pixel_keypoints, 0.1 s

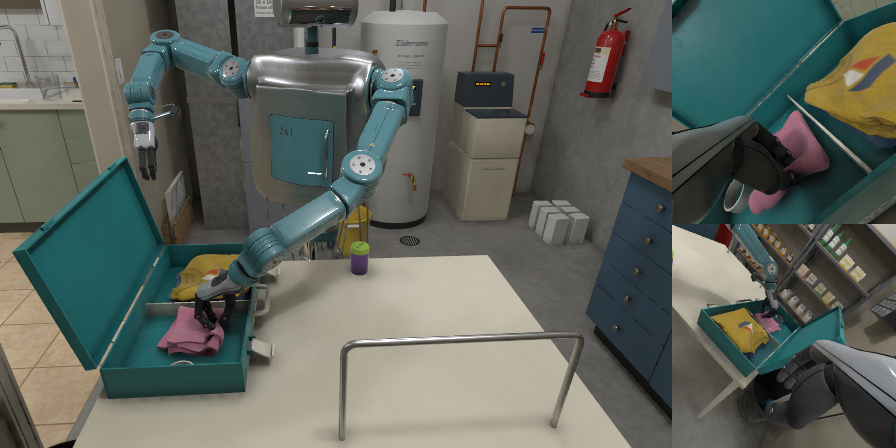R -513 -145 1249, -1 90 44, 20 43 -88, 34, tips 15 23 124, 21 71 125, 4 71 126. L -264 215 990, -8 89 44, 99 4 11, 5, tips 13 -33 125, 21 -52 126, 4 -53 125. Base. Camera 1477, 1 -89 -45

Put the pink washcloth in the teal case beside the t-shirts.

R309358500318416503315427497t500500500i500500500m500500500 L379575500384643500377643500t503483494i499506497m501502498 B500500500
